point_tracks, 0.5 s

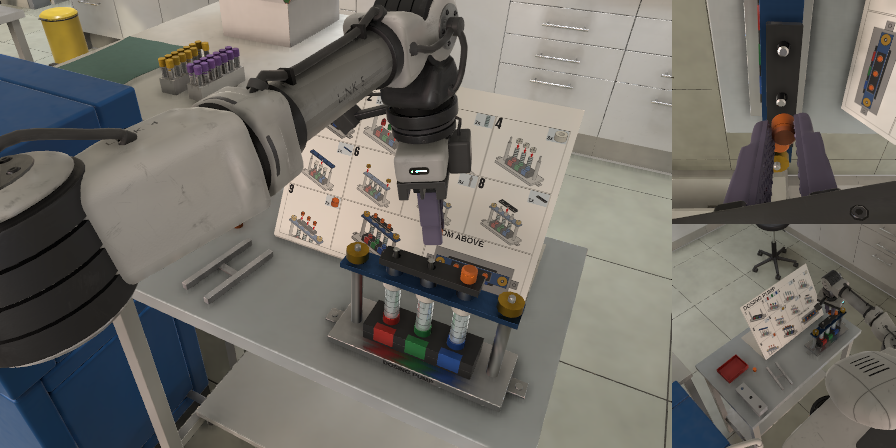R 110 4 603, 18 81 56, 23 -59 78, 17. Base. Camera 579, -1 -79 -61
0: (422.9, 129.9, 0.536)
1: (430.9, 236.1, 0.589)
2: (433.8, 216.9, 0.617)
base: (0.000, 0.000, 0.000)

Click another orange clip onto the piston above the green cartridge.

0: (420.4, 152.7, 0.550)
1: (429.1, 249.8, 0.609)
2: (430.7, 239.1, 0.625)
